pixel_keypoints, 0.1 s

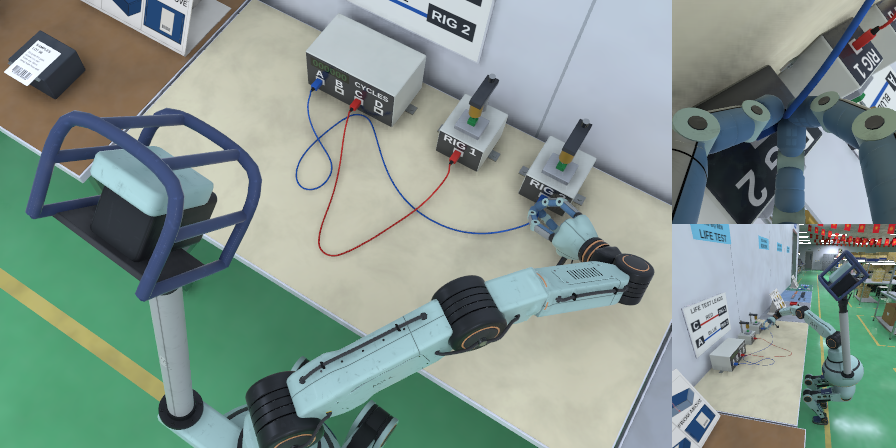R 432 -30 1477, -45 -53 72, -47 -55 -69, 2, tips 0 -9 146, 8 6 144, -2 7 143. Base. Camera 1355, -2 -45 -89

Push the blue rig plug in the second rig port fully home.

R739521501702477500699470503t500516490i491493494m507486492 B500500500
